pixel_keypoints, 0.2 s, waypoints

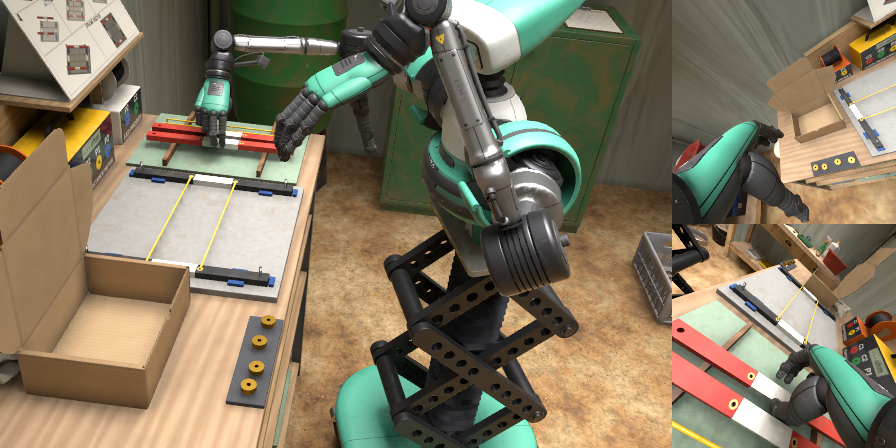R -278 -207 1704, -9 83 55, -5 55 -83, 29, tips 15 24 124, 24 68 126, 6 69 126, -10 40 66, -21 39 60. L -12 -105 945, -9 83 55, 98 -2 20, 96, tips 15 12 123, 21 -106 124, 4 -106 125, -13 -107 122, -28 -104 102. Base. Camera 1701, 9 -83 -55

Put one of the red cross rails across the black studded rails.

R384302500386366498382377502t500502500i500500500m500500500r500500500l499500500 L498252500 B500500500
